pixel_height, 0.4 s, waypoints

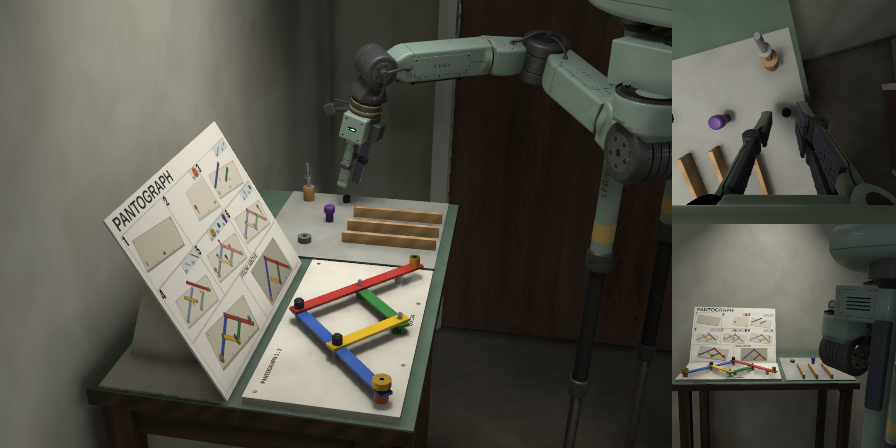R 23 643 1624, -21 97 10, 45 0 89, 30. Base. Camera 706, 0 42 91, 100 0 0

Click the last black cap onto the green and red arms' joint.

R347191025501500500500 B500500500
